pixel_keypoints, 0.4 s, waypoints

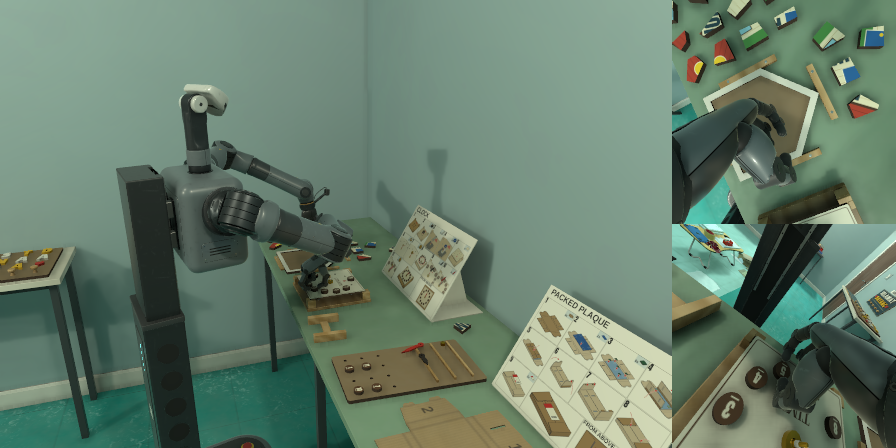R -80 230 1789, -1 95 31, -95 8 -29, 14, tips 16 25 108, 26 66 109, 6 45 63, -14 43 56. L -59 63 2080, 43 85 -32, 26 -46 -85, 14, tips 17 -25 107, 26 -68 109, 6 -44 74, -13 -40 67. Base. Camera 830, -2 -95 -32

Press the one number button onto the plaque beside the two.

R477537485483584486471586485t500500500i500501500m500499506r500498506 L473485500486520502484523497t500500500i500501500m500500500r500500500 B500500500
